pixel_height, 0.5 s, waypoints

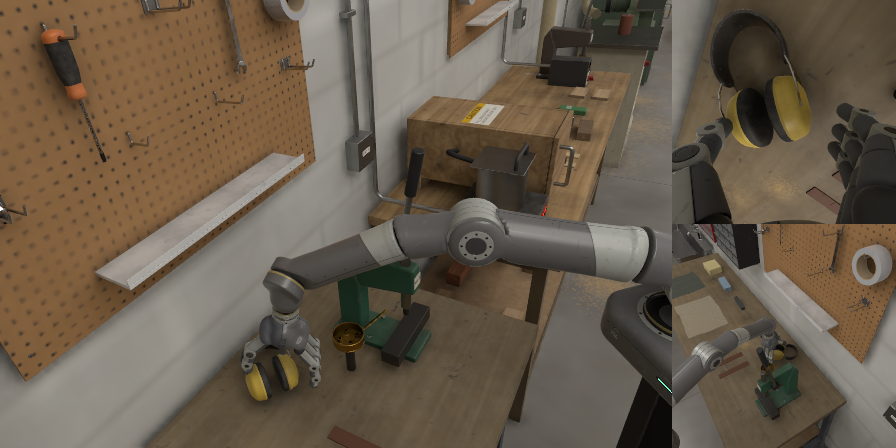R -213 930 809, -19 98 0, 98 19 1, 137, tips 0 -82 175, 30 78 178, 0 78 178, -30 78 178. Camera 1007, -5 55 84, 100 9 0

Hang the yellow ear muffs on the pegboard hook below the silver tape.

R277369077502494500509t500496501i500506500m500506500r500506500
